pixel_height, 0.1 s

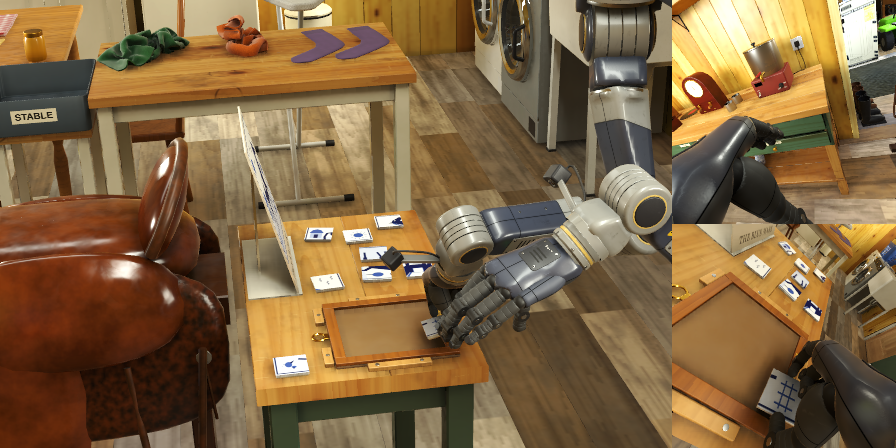R 125 899 1543, 1 100 -3, -13 3 99, 29, tips 16 17 107, 16 77 108, 6 45 63, -11 43 56, -22 42 51. L 152 696 1198, -38 92 13, 83 28 48, 96, tips 15 12 123, 21 -106 124, 4 -106 125, -13 -107 122, -28 -104 102. Base. Camera 931, -2 42 91, 100 4 0

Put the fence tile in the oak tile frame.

R438326032500500500485t500507499i501493498m500499501r500500500l500500501 L483324235 B500500500
